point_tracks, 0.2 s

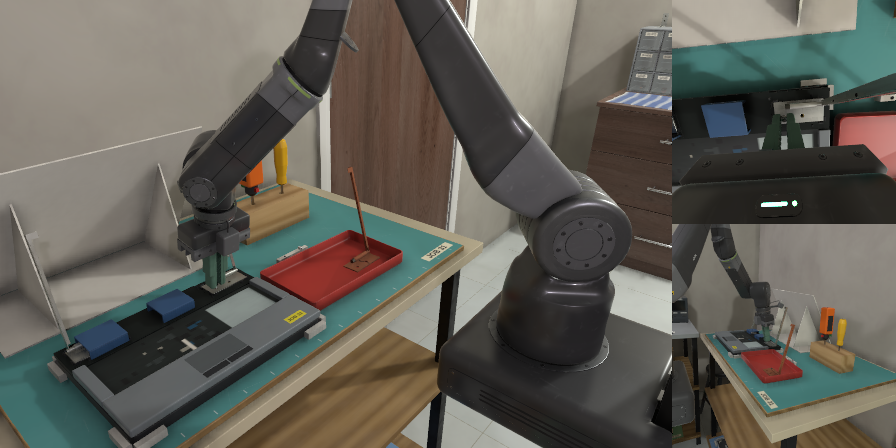R -208 93 884, -11 84 53, 67 -33 67, 8. Base. Camera 1325, -1 -90 -43
0: (213.6, 218.3, 0.821)
1: (207.8, 280.5, 0.875)
2: (221.0, 274.1, 0.893)
base: (0.000, 0.000, 0.000)

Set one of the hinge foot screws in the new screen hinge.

0: (214.1, 220.6, 0.823)
1: (210.0, 281.5, 0.879)
2: (219.5, 276.8, 0.893)
